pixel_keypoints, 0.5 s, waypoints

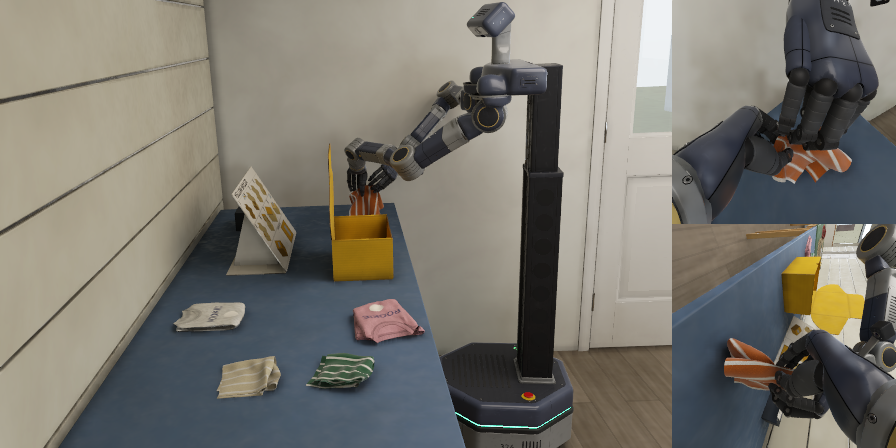R 153 -138 2541, -74 64 21, -2 29 -96, 2, tips 16 42 123, 21 58 125, 4 60 124, -13 55 121, -27 57 109. L 103 -123 2548, 5 93 37, -3 38 -93, 1, tips 16 -40 122, 21 -56 125, 4 -57 124, -13 -53 122, -28 -55 109. Base. Camera 728, -4 -96 -29

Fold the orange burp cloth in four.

R561411498538440496538441500t500506498i500494498m500498499r500500500l500500500 L523400495524444499524443495t500492498i500506498m500503499r500502500l500501500
